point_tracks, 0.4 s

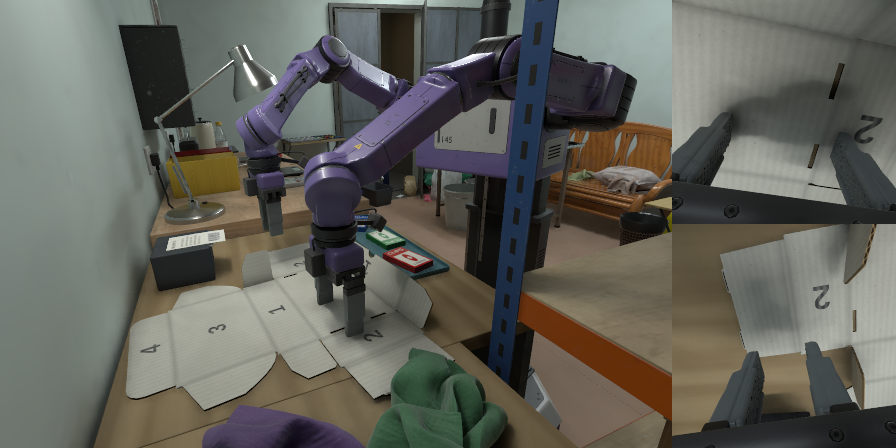R -140 6 780, 7 95 30, 47 23 -85, 40. L 4 141 577, 5 94 33, 45 27 -85, 92. Base. Camera 340, -6 -94 -33
0: (264.4, 171.7, 0.744)
1: (267.3, 222.8, 0.806)
2: (276.0, 229.3, 0.755)
10: (333.9, 241.2, 0.537)
11: (354.9, 327.5, 0.529)
12: (323.0, 294.3, 0.624)
base: (0.000, 0.000, 0.000)

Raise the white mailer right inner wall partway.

0: (276.0, 189.6, 0.810)
1: (278.2, 236.6, 0.867)
2: (289.2, 241.9, 0.818)
10: (334.0, 251.4, 0.543)
11: (355.2, 336.7, 0.536)
12: (323.7, 302.4, 0.631)
